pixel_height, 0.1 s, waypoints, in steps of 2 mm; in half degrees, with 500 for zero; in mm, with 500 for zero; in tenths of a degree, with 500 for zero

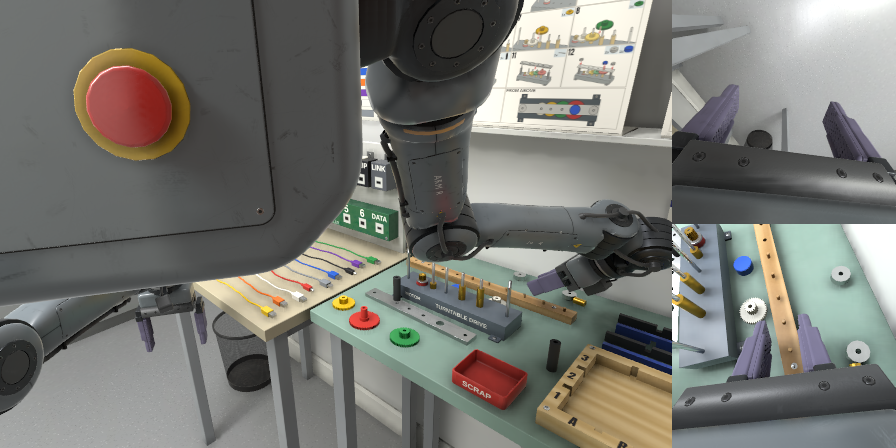R 384 422 738, -47 64 61, 79 0 61, 32. L -353 504 725, 0 100 0, -98 0 -18, 94. Base. Camera 1261, -2 35 94, 100 5 0

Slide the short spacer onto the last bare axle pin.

R579278420500499500500 L177338378500500500500 B500500500
